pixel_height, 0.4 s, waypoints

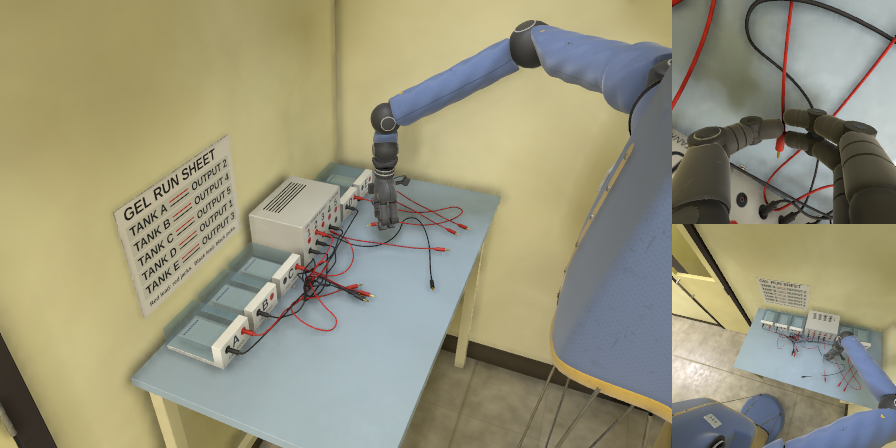R 129 978 1464, 0 100 0, 27 0 -96, 0, tips 0 -12 158, 15 8 160, -15 12 160. Base. Camera 1016, -1 55 83, 100 2 0

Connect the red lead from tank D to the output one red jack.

R381222039500500500500t500502500i500499499m500498500 B500500500
